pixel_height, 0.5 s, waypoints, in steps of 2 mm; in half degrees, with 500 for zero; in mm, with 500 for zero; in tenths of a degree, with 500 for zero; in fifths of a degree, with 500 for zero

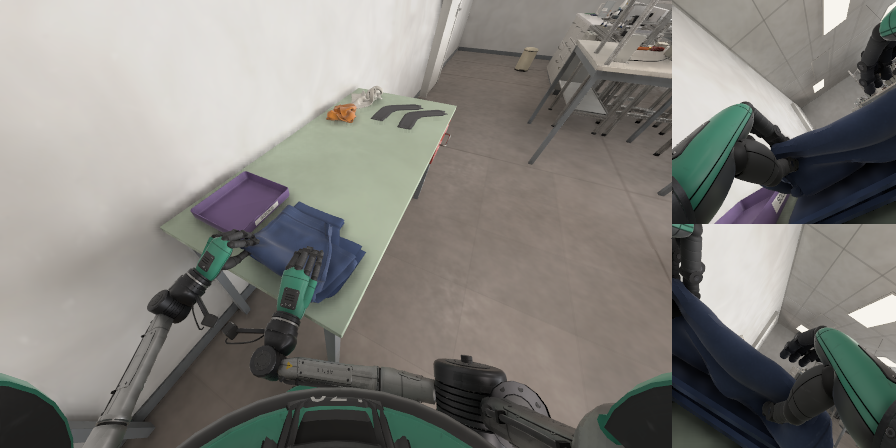R -82 500 299, 20 55 81, 15 -84 53, 63, tips 15 8 125, 21 85 125, 4 88 126, -12 89 121, -28 101 104. L -224 486 363, 52 46 72, -26 89 -38, 4, tips 16 -33 125, 21 -51 126, 6 -52 126, -13 -49 122, -28 -49 109. Base. Head 0 46. Camera 1389, 0 75 66, 100 0 0

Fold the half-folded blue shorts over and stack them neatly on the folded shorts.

R303268443500500500486t499505500i500490500m500490500r500490500l500502499 L252242452500500500496t506453474i497527486m498514492r501501499l500500500 B500500500 E500500
